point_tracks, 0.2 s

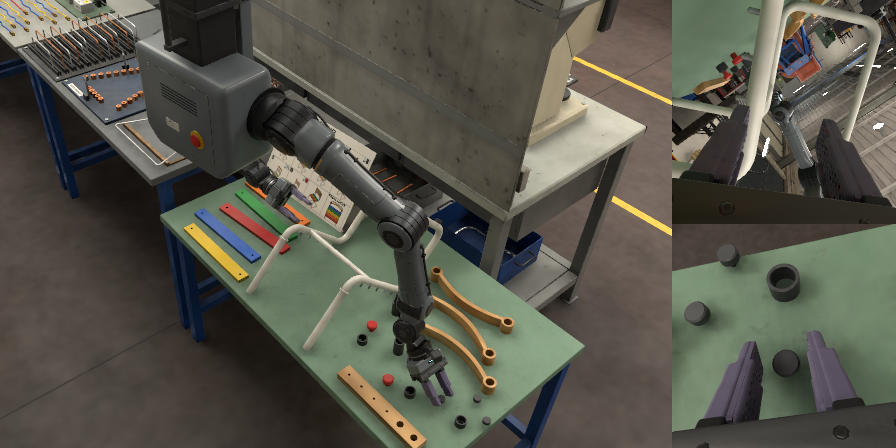R 283 461 1863, 43 90 7, -77 41 -50, 39. L -111 -43 2241, 72 58 -39, 57 -81 -14, 56. Base. Camera 1593, 3 -75 -66
0: (422.1, 355.8, 1.854)
1: (448.6, 389.9, 1.878)
2: (433.4, 401.5, 1.848)
10: (274.8, 188.8, 2.287)
11: (307.2, 199.9, 2.235)
12: (293.8, 219.2, 2.246)
base: (0.000, 0.000, 0.000)

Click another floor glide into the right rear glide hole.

0: (422.5, 356.7, 1.856)
1: (449.0, 390.8, 1.879)
2: (433.8, 402.4, 1.850)
10: (274.8, 188.9, 2.287)
11: (307.2, 200.0, 2.235)
12: (293.9, 219.3, 2.246)
